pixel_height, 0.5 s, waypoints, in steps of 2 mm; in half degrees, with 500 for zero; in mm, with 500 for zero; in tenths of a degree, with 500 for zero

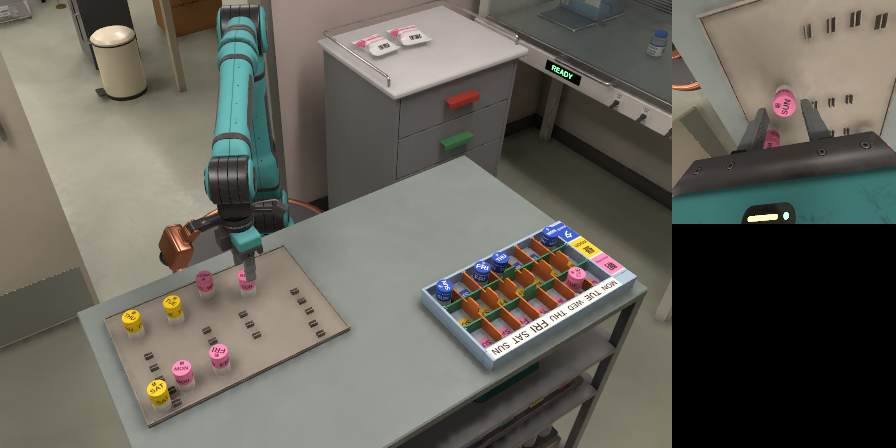R -205 905 915, 0 100 0, 53 0 -85, 46. Base. Camera 1869, -1 65 76, 100 2 0

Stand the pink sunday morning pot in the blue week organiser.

R245275469500499500500 B500500500
